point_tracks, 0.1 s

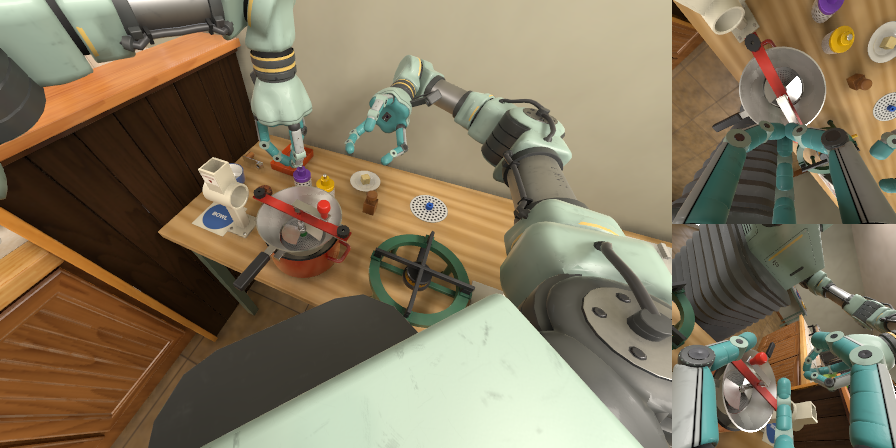R 64 -155 462, -48 78 -40, -80 -58 -18, 71, tips 0 -43 147, 37 22 147, -38 22 147. L -87 -124 461, -1 62 79, 45 -70 55, 0, tips 0 9 145, 6 -2 144, -7 -2 143. Base. Head -24 52. Camera 599, 0 -61 -79
0: (391.7, 106.9, 0.510)
1: (385.6, 158.0, 0.471)
2: (349.7, 128.2, 0.454)
3: (0.000, -0.043, 0.147)
4: (0.037, 0.022, 0.147)
5: (-0.038, 0.022, 0.147)
10: (278.9, 94.5, 0.366)
11: (292.9, 156.2, 0.466)
12: (287.1, 161.9, 0.455)
13: (0.000, 0.009, 0.145)
14: (0.006, -0.002, 0.144)
15: (-0.007, -0.002, 0.143)
base: (0.000, 0.000, 0.000)
head: (-0.419, 0.906)

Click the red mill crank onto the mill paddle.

0: (401.3, 93.3, 0.493)
1: (396.0, 145.1, 0.454)
2: (359.0, 113.6, 0.437)
3: (0.000, -0.043, 0.146)
4: (0.038, 0.021, 0.147)
10: (281.9, 117.0, 0.393)
11: (292.0, 170.3, 0.494)
12: (291.7, 176.8, 0.482)
13: (0.000, 0.000, 0.140)
14: (-0.005, 0.004, 0.136)
15: (0.004, 0.004, 0.136)
